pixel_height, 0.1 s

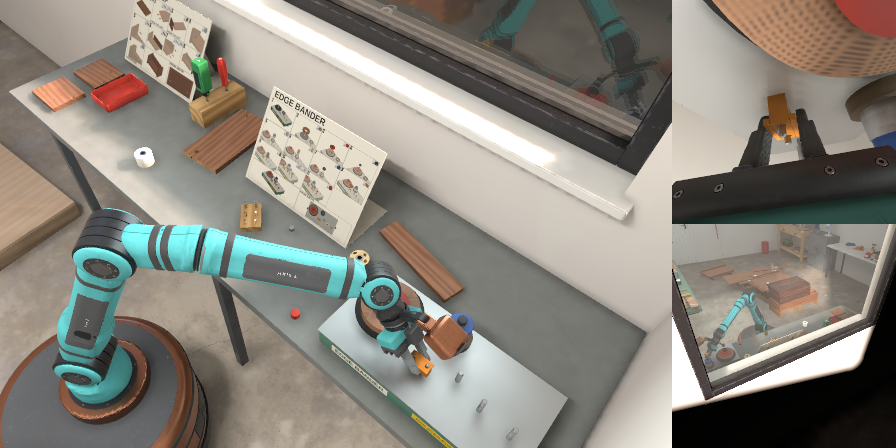R 209 1093 497, 46 79 -41, 67 0 74, 29. Base. Camera 1175, 1 77 63, 100 -2 0

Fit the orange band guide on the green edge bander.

R419362083500500500514 B500500500
